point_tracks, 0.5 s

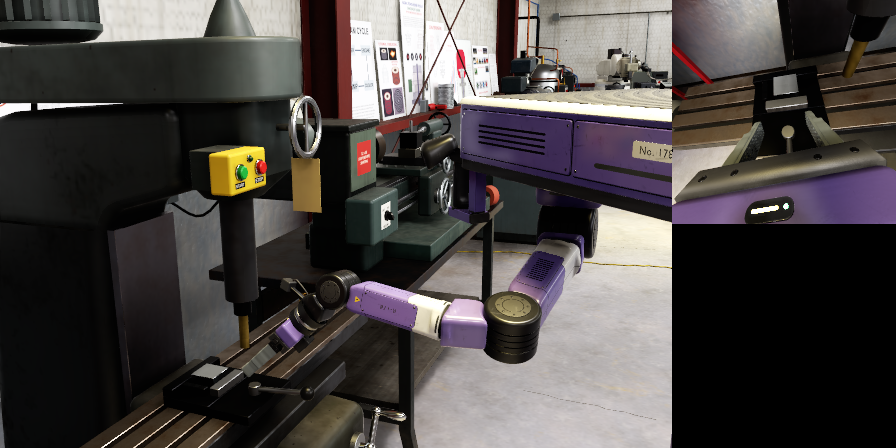R -169 296 1446, -67 63 39, 33 -23 92, 71. Camera 720, -3 -97 -23
0: (292.5, 328.5, 1.399)
1: (247.3, 369.3, 1.404)
2: (265.7, 351.7, 1.488)

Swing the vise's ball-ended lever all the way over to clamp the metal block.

0: (335.1, 340.7, 1.367)
1: (292.2, 387.3, 1.364)
2: (304.8, 367.9, 1.450)
